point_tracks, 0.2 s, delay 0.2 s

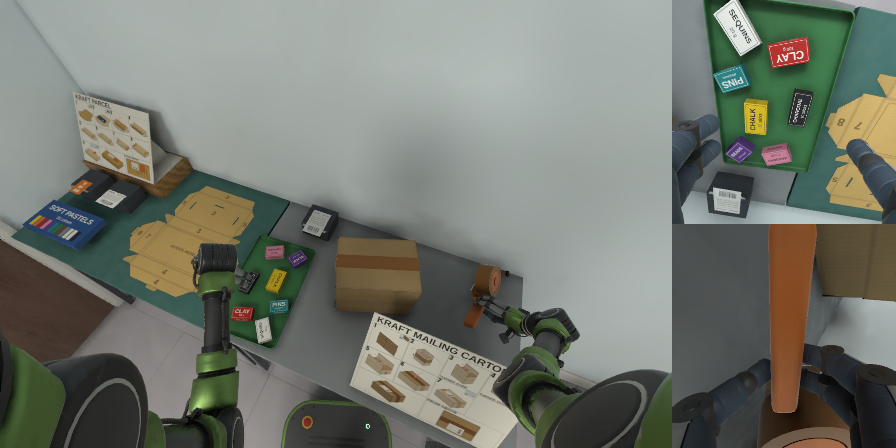R 489 275 984, -56 -21 80, -45 -74 -51, 16, tips 0 -16 145, 12 18 146, -12 16 146. L -317 161 875, 9 43 90, -96 -21 20, 105, tips 0 62 146, 12 -60 147, -12 -60 147. Base. Camera 1025, 0 -59 -81
0: (517.7, 321.6, 0.888)
1: (480.9, 307.7, 0.993)
2: (478.8, 301.4, 0.975)
3: (0.000, -0.016, 0.145)
4: (0.012, 0.018, 0.146)
5: (-0.012, 0.016, 0.146)
10: (210.5, 264.6, 0.768)
11: (211.4, 271.6, 0.888)
12: (248.1, 282.0, 0.863)
13: (0.000, 0.062, 0.146)
14: (0.012, -0.060, 0.147)
15: (-0.012, -0.060, 0.147)
base: (0.000, 0.000, 0.000)

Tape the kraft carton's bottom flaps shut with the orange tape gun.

0: (521.1, 314.5, 0.885)
1: (486.5, 312.3, 0.991)
2: (482.7, 309.9, 0.984)
3: (0.000, 0.010, 0.132)
4: (0.012, -0.007, 0.133)
5: (-0.012, -0.002, 0.138)
10: (210.3, 264.7, 0.768)
11: (211.1, 271.6, 0.888)
12: (248.0, 282.0, 0.863)
13: (0.000, 0.062, 0.145)
15: (-0.012, -0.061, 0.147)
